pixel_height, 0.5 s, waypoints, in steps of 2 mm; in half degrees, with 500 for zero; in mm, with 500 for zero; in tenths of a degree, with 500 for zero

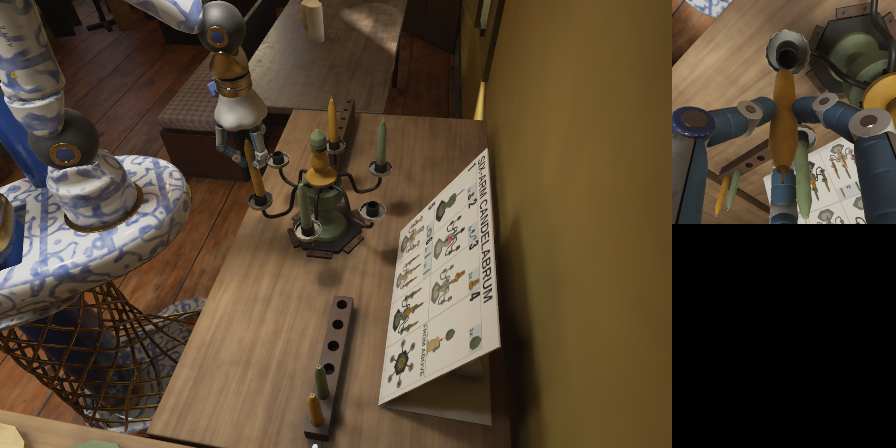R -190 523 676, 0 100 -1, 98 0 17, 13, tips 0 -15 145, 13 8 145, -12 7 145. Base. Camera 1551, -4 72 69, 100 5 0

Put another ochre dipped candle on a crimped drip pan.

R251159511503500501487t500509496i487493493m513493492
